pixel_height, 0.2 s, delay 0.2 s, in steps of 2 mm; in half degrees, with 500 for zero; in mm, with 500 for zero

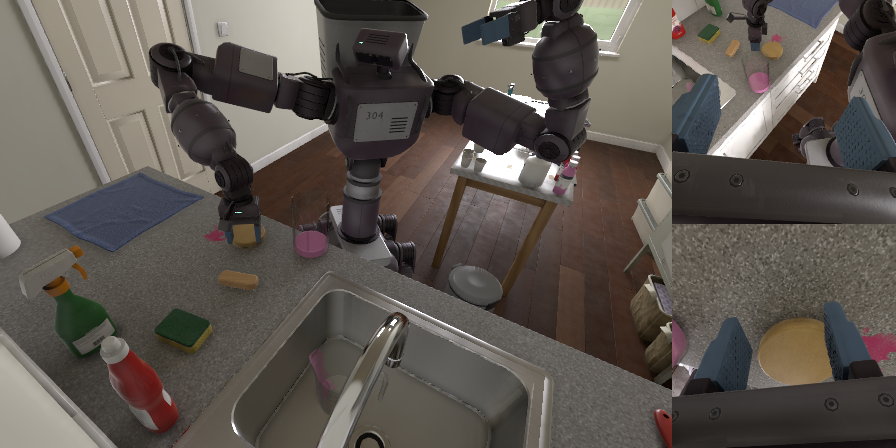R -221 552 654, 2 100 -9, -99 1 -12, 60. L 315 93 820, -93 37 -8, -4 14 99, 94. Camera 1532, 2 61 79, 100 -4 0

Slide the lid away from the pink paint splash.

R243236488500500500500 L476033719
